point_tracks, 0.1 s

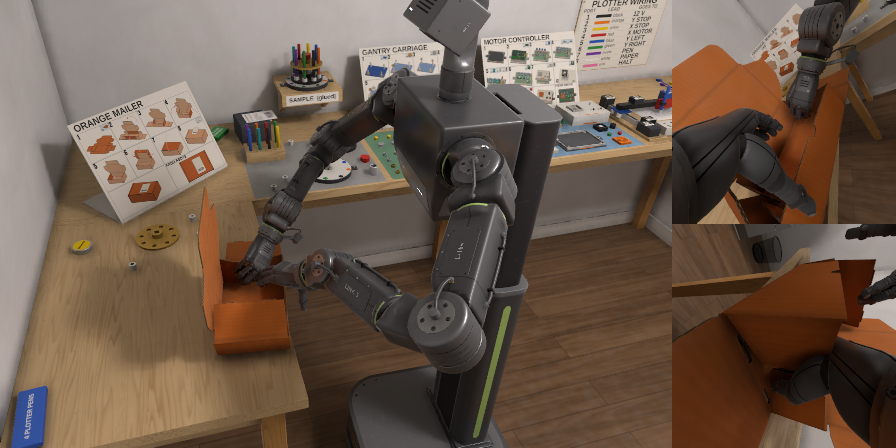R -226 137 1368, -67 63 38, 8 58 -81, 0, tips 13 33 103, 17 43 106, 4 43 104, -10 40 101, -23 39 92. L -108 149 1205, -20 71 68, 77 54 -34, 81, tips 13 12 103, 17 -91 103, 4 -91 104, -10 -92 101, -24 -89 85. Base. Camera 1769, 1 -82 -57
0: (273.8, 248.8, 1.322)
1: (243.1, 276.1, 1.376)
2: (242.7, 281.5, 1.359)
3: (0.013, 0.033, 0.103)
4: (0.017, 0.043, 0.106)
5: (0.004, 0.043, 0.104)
6: (-0.010, 0.040, 0.101)
7: (-0.023, 0.039, 0.092)
10: (293.0, 254.6, 1.124)
11: (302.3, 305.6, 1.188)
12: (268.0, 278.5, 1.222)
13: (0.013, 0.012, 0.103)
14: (0.017, -0.091, 0.103)
15: (0.004, -0.091, 0.104)
16: (-0.010, -0.092, 0.101)
17: (-0.024, -0.089, 0.085)
base: (0.000, 0.000, 0.000)

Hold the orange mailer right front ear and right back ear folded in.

0: (274.6, 250.5, 1.325)
1: (243.4, 277.5, 1.378)
2: (243.1, 282.9, 1.361)
3: (0.017, 0.059, 0.090)
4: (0.016, 0.023, 0.095)
5: (0.004, 0.041, 0.103)
6: (-0.010, 0.039, 0.101)
7: (-0.023, 0.039, 0.091)
10: (295.1, 258.8, 1.059)
11: (302.9, 311.8, 1.125)
12: (271.3, 279.0, 1.165)
13: (0.013, 0.013, 0.102)
14: (0.017, -0.092, 0.103)
15: (0.003, -0.092, 0.104)
